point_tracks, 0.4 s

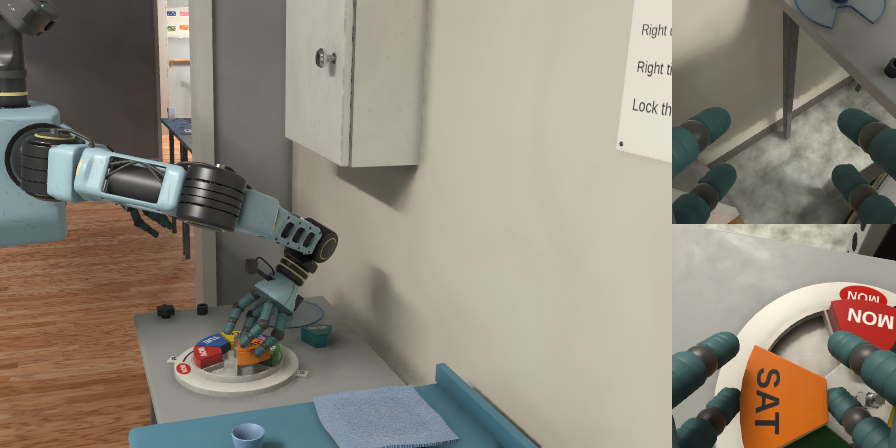R -166 208 1361, -57 81 -15, -54 -22 81, 48, tips 19 -32 131, 19 32 131, -19 32 131, -19 -33 131. L -423 0 1857, 72 69 -3, -27 24 -93, 58, tips 19 37 131, 19 -37 131, -19 -37 131, -19 37 131. Base. Camera 1490, 3 -97 -26
0: (282.2, 283.5, 1.379)
1: (252.1, 344.2, 1.333)
2: (235.9, 331.2, 1.388)
3: (0.019, -0.032, 0.131)
4: (0.019, 0.032, 0.131)
5: (-0.019, 0.032, 0.131)
6: (-0.019, -0.033, 0.131)
10: (130.2, 189.5, 1.861)
11: (157.0, 226.7, 1.821)
12: (172.2, 219.1, 1.894)
13: (0.019, 0.037, 0.131)
14: (0.019, -0.037, 0.131)
15: (-0.019, -0.037, 0.131)
16: (-0.019, 0.037, 0.131)
base: (0.000, 0.000, 0.000)

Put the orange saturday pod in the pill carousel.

0: (281.8, 298.1, 1.388)
1: (252.5, 359.1, 1.341)
2: (235.8, 345.7, 1.396)
5: (-0.019, 0.029, 0.130)
6: (-0.019, -0.028, 0.130)
10: (130.2, 189.5, 1.861)
11: (157.0, 226.8, 1.821)
12: (172.2, 219.1, 1.894)
